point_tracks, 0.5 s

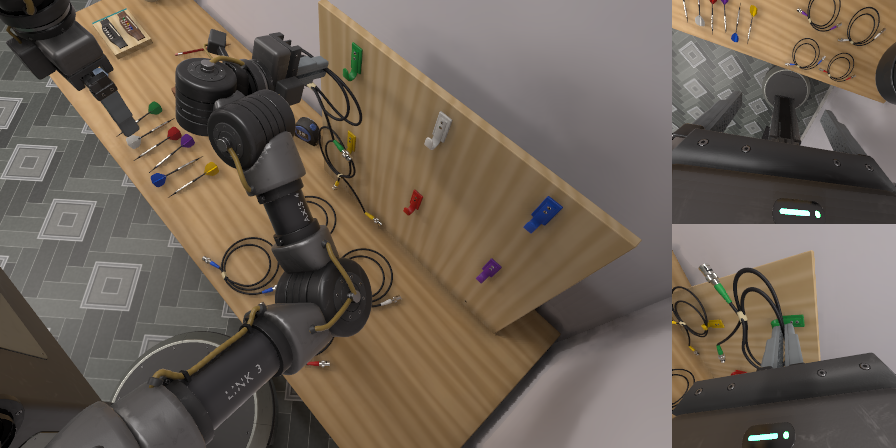R -29 -246 657, 65 -42 64, 27 -66 -71, 5. L -310 -163 555, -1 44 90, 73 61 -30, 110. Base. Camera 941, 1 -44 -90
0: (258.4, 82.2, 0.581)
1: (315.0, 73.6, 0.666)
2: (318.7, 59.1, 0.649)
10: (45.0, 20.3, 0.447)
11: (129.3, 126.6, 0.535)
12: (74.1, 74.9, 0.574)
base: (0.000, 0.000, 0.000)

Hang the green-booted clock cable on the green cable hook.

0: (265.8, 77.4, 0.584)
1: (321.1, 69.6, 0.669)
2: (325.2, 54.5, 0.651)
10: (44.9, 20.0, 0.447)
11: (129.3, 126.4, 0.535)
12: (74.0, 74.7, 0.574)
